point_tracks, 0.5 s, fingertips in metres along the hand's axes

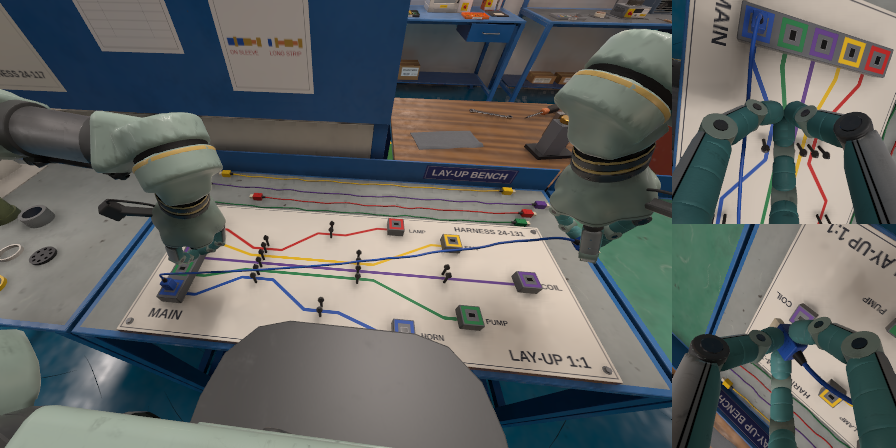R 372 26 374, 49 61 62, -87 26 43, 10, tips 0 -9 144, 14 5 146, -15 6 146. L -250 44 459, -33 50 80, -58 -78 25, 1, tips 0 9 147, 8 -5 147, -6 -4 147. Base. Camera 1340, 0 -66 -75
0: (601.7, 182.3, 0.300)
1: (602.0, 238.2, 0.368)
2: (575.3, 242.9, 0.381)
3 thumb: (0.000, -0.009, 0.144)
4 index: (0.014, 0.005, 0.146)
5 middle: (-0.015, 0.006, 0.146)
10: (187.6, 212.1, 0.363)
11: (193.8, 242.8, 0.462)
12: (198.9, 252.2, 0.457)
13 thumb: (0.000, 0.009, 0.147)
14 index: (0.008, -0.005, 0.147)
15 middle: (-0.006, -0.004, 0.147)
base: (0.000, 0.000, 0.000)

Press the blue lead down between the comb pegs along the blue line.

0: (605.8, 183.1, 0.300)
1: (600.9, 239.6, 0.370)
2: (582.8, 242.7, 0.379)
3 thumb: (0.001, -0.008, 0.144)
4 index: (0.000, 0.002, 0.139)
5 middle: (-0.001, 0.003, 0.140)
10: (261.1, 218.1, 0.362)
11: (228.9, 250.0, 0.437)
12: (239.4, 256.0, 0.443)
13 thumb: (0.000, 0.003, 0.145)
14 index: (0.000, 0.000, 0.144)
15 middle: (0.001, 0.000, 0.144)
